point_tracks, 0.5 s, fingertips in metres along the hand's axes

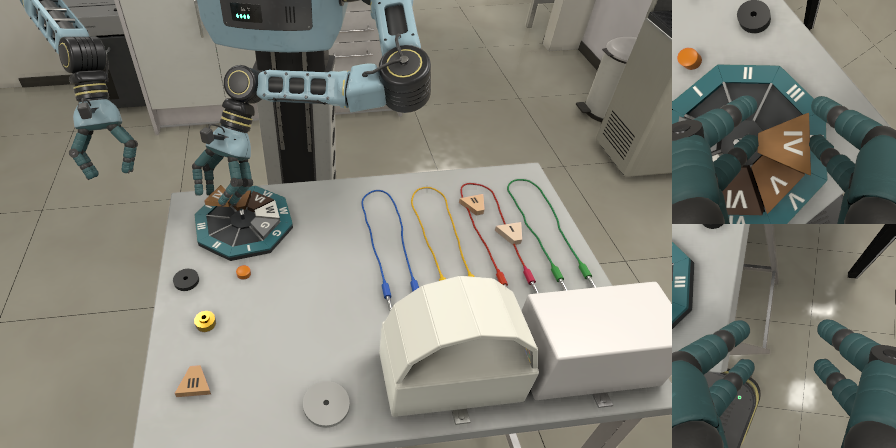R -453 -110 1064, 14 97 20, -97 18 -15, 52, tips 19 -34 131, 19 34 131, -19 34 131, -19 -34 131. L -238 -61 1066, -29 94 19, -87 -34 36, 41, tips 19 29 131, 19 -29 131, -19 -29 131, -19 29 131. Base. Camera 786, -1 -70 -71
0: (94.1, 106.9, 1.039)
1: (126.8, 164.8, 1.069)
2: (89.6, 170.6, 1.058)
3 thumb: (0.019, -0.034, 0.131)
4 index: (0.019, 0.034, 0.131)
5 middle: (-0.019, 0.034, 0.131)
6 ring: (-0.019, -0.034, 0.131)
10: (231.5, 134.5, 1.044)
11: (204.1, 187.7, 1.077)
12: (228.4, 197.6, 1.055)
13 thumb: (0.019, 0.029, 0.131)
14 index: (0.019, -0.029, 0.131)
15 middle: (-0.019, -0.029, 0.131)
16 ring: (-0.019, 0.029, 0.131)
base: (0.000, 0.000, 0.000)

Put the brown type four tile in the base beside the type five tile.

0: (94.2, 106.9, 1.039)
1: (126.9, 164.9, 1.069)
2: (89.6, 170.7, 1.058)
4 index: (0.019, 0.035, 0.131)
10: (232.5, 141.0, 1.057)
11: (205.1, 193.1, 1.091)
12: (228.7, 203.2, 1.069)
15 middle: (-0.019, -0.024, 0.129)
16 ring: (-0.019, 0.023, 0.130)
